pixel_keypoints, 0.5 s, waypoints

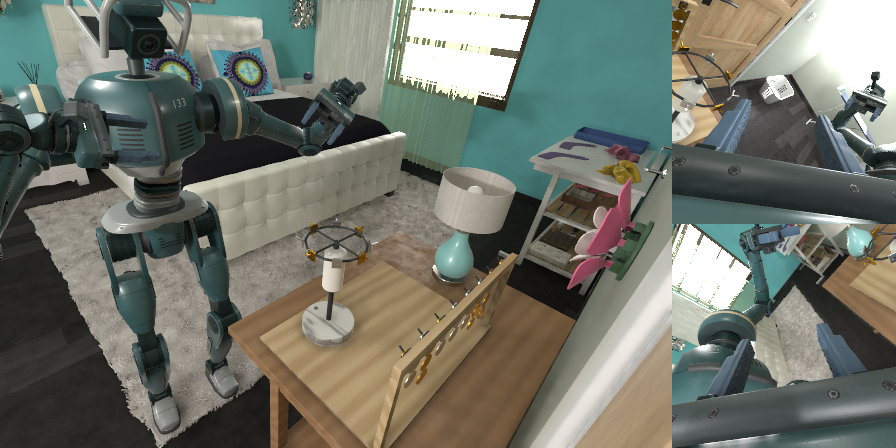R -378 -167 714, 65 -10 75, 41 88 -24, 69. L -42 -235 894, -34 69 -64, -78 -59 -22, 70. Base. Camera 750, 9 -86 -51

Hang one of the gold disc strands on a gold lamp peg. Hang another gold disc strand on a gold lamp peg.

R241422502296351413314401506 L493356460470346425475392433
